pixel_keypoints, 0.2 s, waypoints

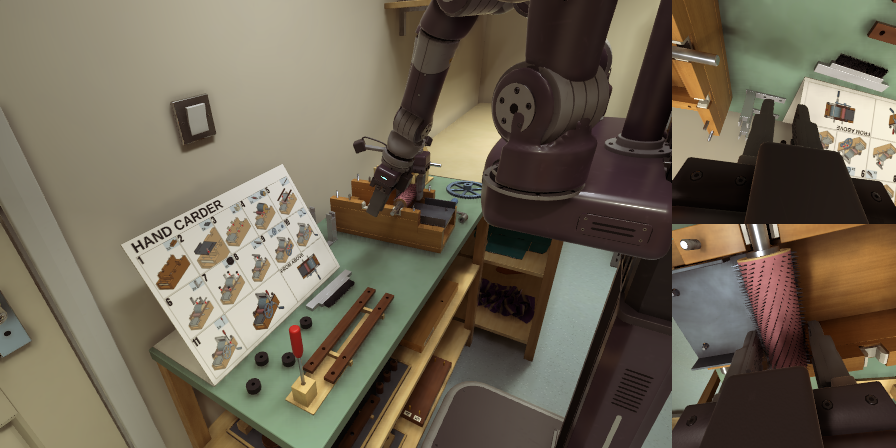R 211 -88 1088, 6 88 48, -87 -19 45, 49. L 96 -40 907, -27 74 61, -47 45 -76, 22. Base. Camera 581, -7 -87 -48

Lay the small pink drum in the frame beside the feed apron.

R574394499583457500563452497 L557411500 B500500500
